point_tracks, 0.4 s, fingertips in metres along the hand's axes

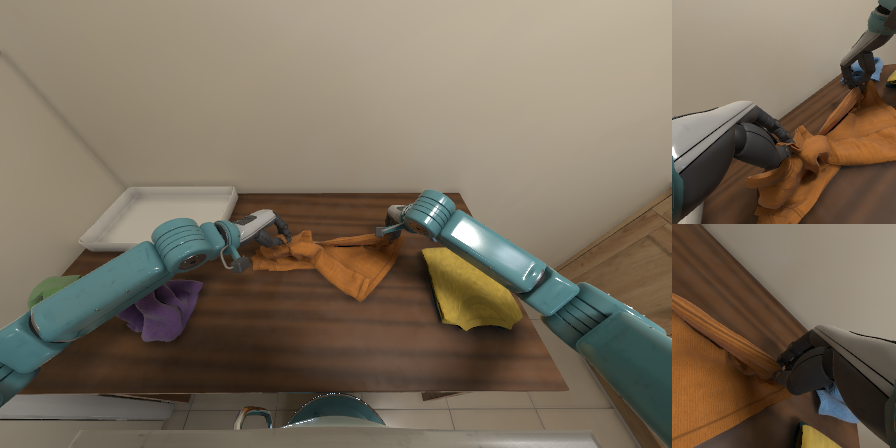R 156 35 625, 0 67 74, 0 -74 67, 0, tips 17 44 122, 22 57 125, 4 53 124. L -128 42 549, 38 50 78, -29 86 -41, 0, tips 13 -49 121, 22 -54 125, 2 -54 124. Base. Head 0 49. Camera 1354, 0 -66 -75
0: (400.0, 204.1, 0.537)
1: (391.4, 238.5, 0.619)
2: (390.2, 233.0, 0.632)
3 thumb: (0.017, 0.044, 0.122)
4 index: (0.022, 0.057, 0.125)
5 middle: (0.004, 0.053, 0.124)
10: (249.5, 214.3, 0.456)
11: (281.3, 243.8, 0.545)
12: (284.4, 236.5, 0.553)
13 thumb: (0.013, -0.049, 0.121)
14 index: (0.022, -0.054, 0.125)
15 middle: (0.002, -0.054, 0.124)
base: (0.000, 0.000, 0.000)
head: (-0.001, 0.849)

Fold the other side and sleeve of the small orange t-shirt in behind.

0: (400.9, 207.9, 0.529)
1: (391.7, 240.7, 0.615)
2: (390.5, 234.8, 0.628)
3 thumb: (0.020, 0.074, 0.105)
4 index: (0.019, 0.033, 0.113)
5 middle: (0.005, 0.043, 0.119)
10: (253.8, 238.7, 0.440)
11: (282.1, 261.8, 0.538)
12: (286.2, 254.4, 0.544)
13 thumb: (0.020, -0.075, 0.105)
14 index: (0.019, -0.032, 0.113)
15 middle: (0.005, -0.042, 0.118)
head: (0.001, 0.850)
